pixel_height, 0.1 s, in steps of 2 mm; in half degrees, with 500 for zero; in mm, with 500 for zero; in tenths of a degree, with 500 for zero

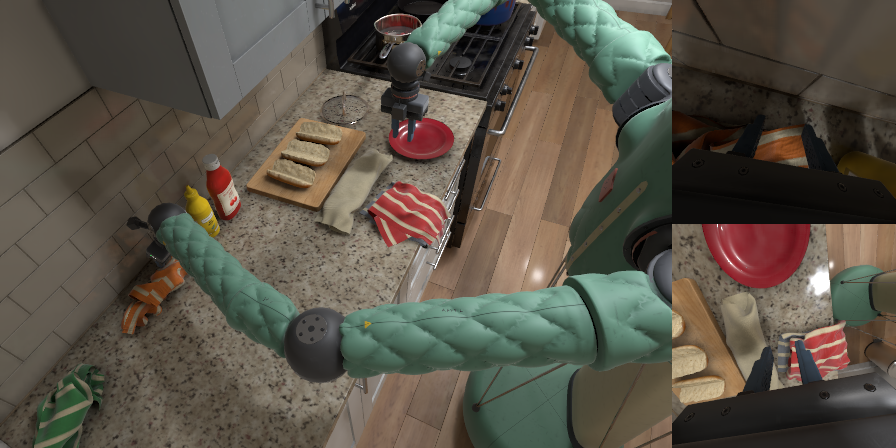R 118 753 934, 0 100 0, 88 0 -47, 31. L -527 909 684, -40 89 21, 43 -2 90, 52. Base. Camera 1366, -6 76 64, 100 8 0

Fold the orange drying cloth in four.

R402134306 L168255227 B500500500
